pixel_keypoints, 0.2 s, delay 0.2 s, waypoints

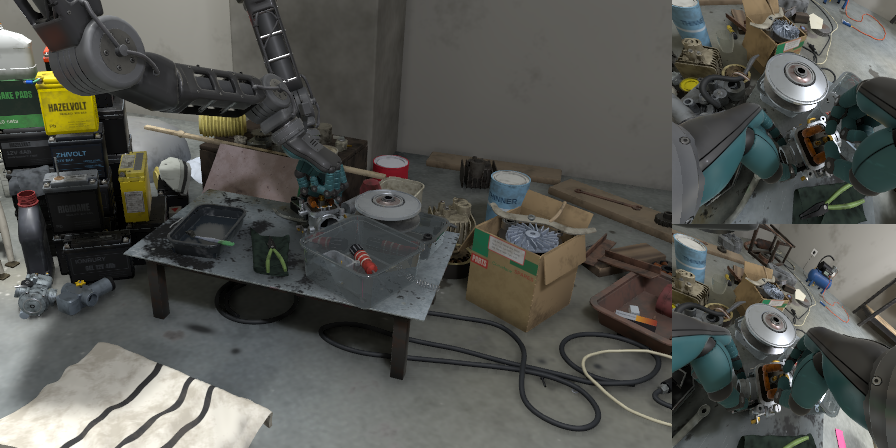R -28 -48 1259, -1 89 46, 95 15 -26, 1, tips 17 35 107, 18 59 108, 6 44 74, -10 40 66. L -41 -35 1323, -26 91 -32, -87 -37 -32, 17, tips 15 -24 125, 15 -69 125, 7 -43 68, -10 -41 61. Base. Camera 639, 2 -89 -46

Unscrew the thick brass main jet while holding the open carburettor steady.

R485375500482461499489462501t500504498i501491497m500501500r500500500 L495397501474470503484476499t499496499i500503499m500500500r500500500 B500500500
